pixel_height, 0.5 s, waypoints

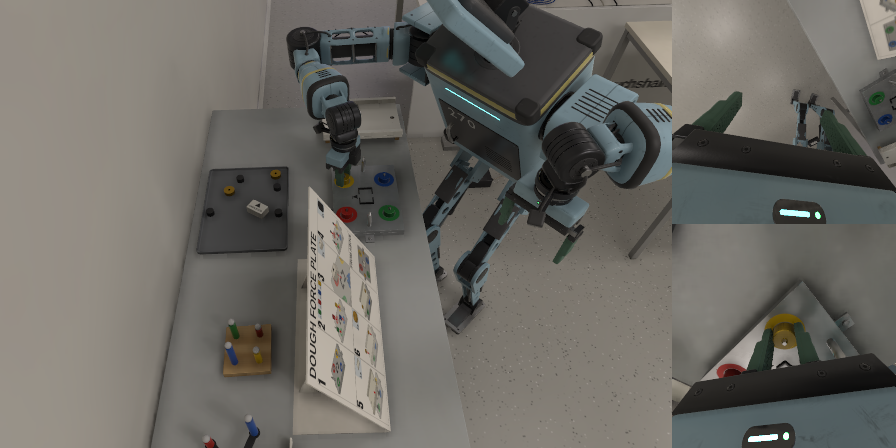R 14 972 962, 1 100 0, 46 0 89, 29. L 357 719 556, 0 100 0, -66 0 75, 110. Base. Camera 1006, -1 77 63, 100 1 0

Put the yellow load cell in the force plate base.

R342177034500500499514 L530236288
